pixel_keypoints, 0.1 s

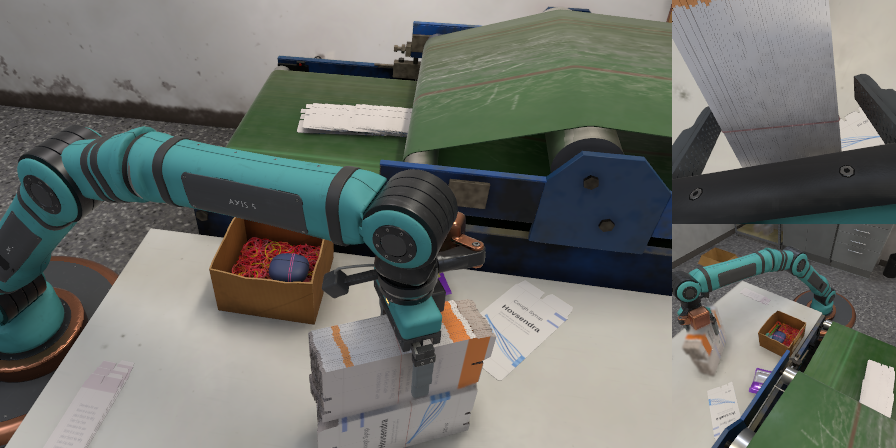R 88 166 745, 4 76 64, -26 -61 75, 110. Camera 732, -1 -75 -66

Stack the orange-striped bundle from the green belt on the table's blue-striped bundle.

R564528440587696434551586448
